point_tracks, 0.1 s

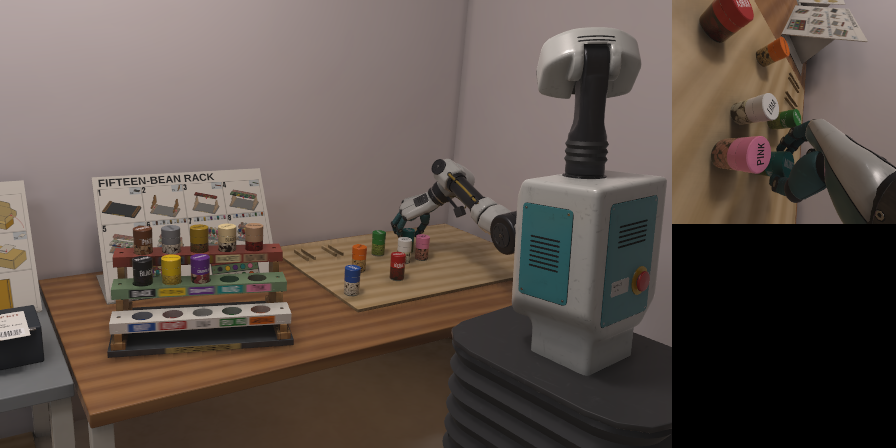R 212 28 1873, -13 71 70, -98 2 -20, 32, tips 15 23 124, 24 70 126, 6 71 125, -10 40 63, -21 39 57. Base. Camera 612, 4 -96 -28
0: (416.6, 202.5, 1.790)
1: (416.2, 232.4, 1.879)
2: (399.0, 232.8, 1.868)
3: (0.015, 0.023, 0.124)
4: (0.024, 0.070, 0.126)
5: (0.006, 0.071, 0.125)
6: (-0.010, 0.040, 0.063)
7: (-0.021, 0.039, 0.057)
base: (0.000, 0.000, 0.000)

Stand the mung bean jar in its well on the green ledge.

0: (416.7, 199.3, 1.787)
1: (414.0, 229.4, 1.874)
2: (401.6, 229.7, 1.867)
3: (0.016, 0.039, 0.121)
4: (0.023, 0.060, 0.123)
5: (0.006, 0.061, 0.122)
6: (-0.010, 0.040, 0.061)
7: (-0.020, 0.040, 0.055)
base: (0.000, 0.000, -0.001)
